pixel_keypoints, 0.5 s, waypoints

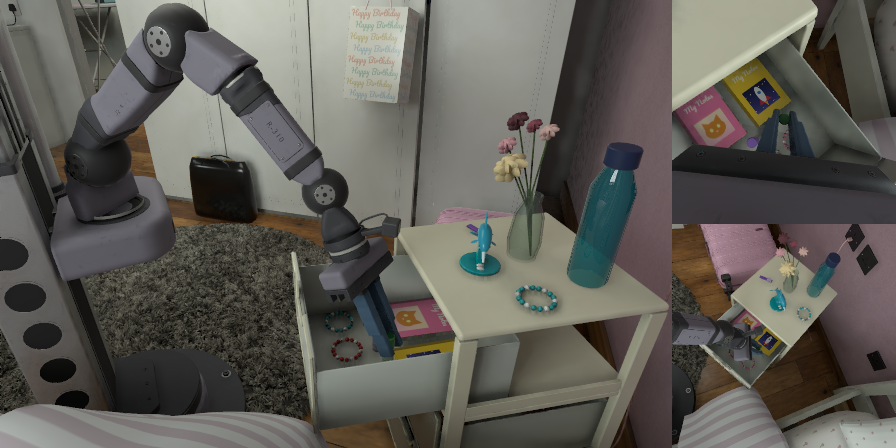R 88 197 724, 38 90 20, -57 40 -72, 17. Camera 983, -2 -88 -48

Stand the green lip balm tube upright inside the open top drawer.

R525606519554692510549704527
